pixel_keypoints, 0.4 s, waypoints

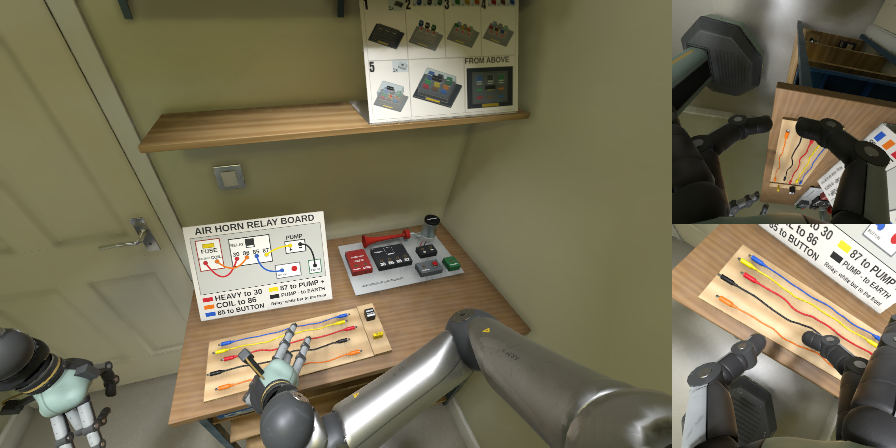R -152 322 606, -36 17 92, 66 -65 37, 36, tips 0 -28 145, 23 100 131, 0 26 146, -23 102 129. L -465 371 566, 22 73 64, -32 -57 76, 20, tips 0 20 129, 23 -103 129, 0 -18 131, -23 -103 129. Base. Camera 792, 1 -77 -64

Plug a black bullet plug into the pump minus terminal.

R442743507422730503443695508t500500500i500503497m500500500r500500500 L231729506283744509276780501t500500500i500500500m500500500r500500500 B537431469
